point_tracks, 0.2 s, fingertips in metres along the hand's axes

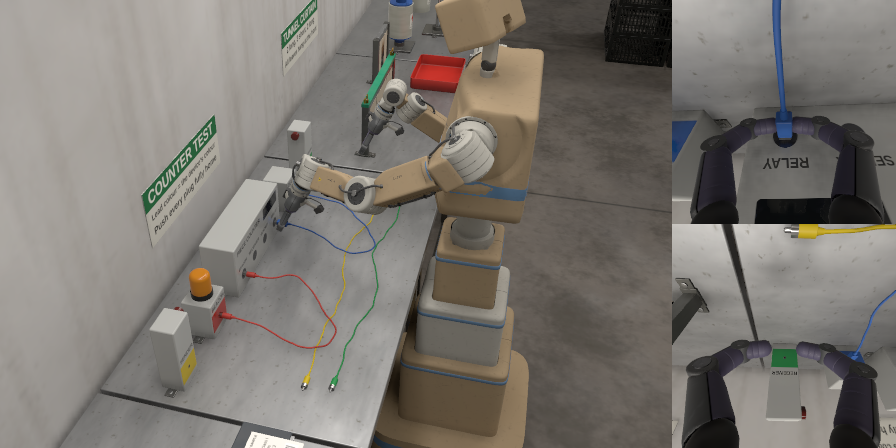R 86 -244 2298, -40 67 63, -27 57 -78, 25, tips 0 -21 129, 0 20 131. L -161 3 2109, -39 67 63, -27 57 -77, 10, tips 0 14 129, 0 -13 130. Base. Camera 1289, -1 -81 -59
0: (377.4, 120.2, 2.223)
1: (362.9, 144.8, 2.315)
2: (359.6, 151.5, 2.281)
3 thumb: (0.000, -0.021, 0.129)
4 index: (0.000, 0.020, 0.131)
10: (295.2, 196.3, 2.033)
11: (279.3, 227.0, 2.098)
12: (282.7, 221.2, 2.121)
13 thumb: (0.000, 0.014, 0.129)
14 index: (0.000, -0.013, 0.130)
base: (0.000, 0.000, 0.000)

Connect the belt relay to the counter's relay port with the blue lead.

0: (377.5, 120.2, 2.223)
1: (363.0, 144.8, 2.315)
2: (359.7, 151.5, 2.280)
3 thumb: (0.000, -0.021, 0.130)
10: (293.7, 196.1, 2.034)
11: (278.5, 225.8, 2.102)
12: (280.7, 221.9, 2.117)
13 thumb: (0.000, -0.006, 0.115)
14 index: (0.000, 0.017, 0.105)
